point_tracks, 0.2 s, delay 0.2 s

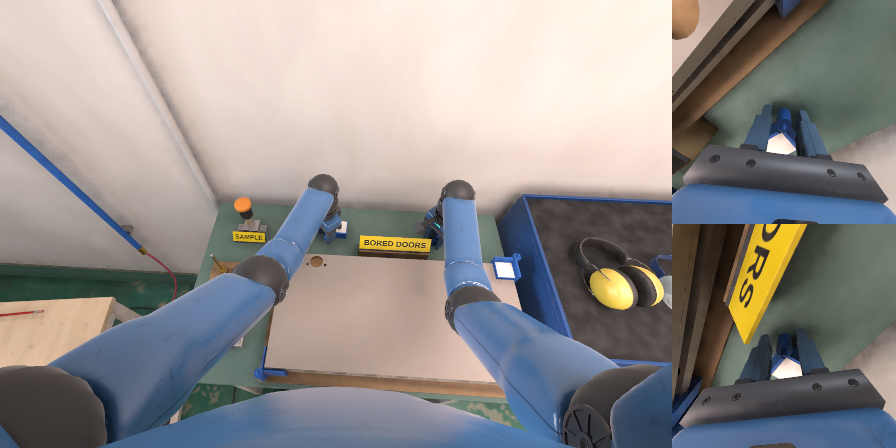R 301 49 964, 0 54 84, -59 -68 44, 37. L -31 33 973, 0 54 84, -62 -66 43, 35. Base. Head 0 57. Camera 1703, 0 -54 -84
0: (444.6, 217.2, 0.863)
1: (440.0, 245.6, 0.951)
2: (426.5, 232.7, 0.976)
10: (323.7, 211.5, 0.872)
11: (319.5, 227.8, 0.985)
12: (330.3, 239.7, 0.962)
base: (0.000, 0.000, 0.000)
head: (0.000, 0.998)

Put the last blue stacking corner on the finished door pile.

0: (444.7, 217.1, 0.862)
1: (439.4, 244.9, 0.952)
2: (427.1, 233.2, 0.974)
10: (323.7, 211.9, 0.872)
11: (319.9, 228.5, 0.984)
12: (329.9, 239.6, 0.962)
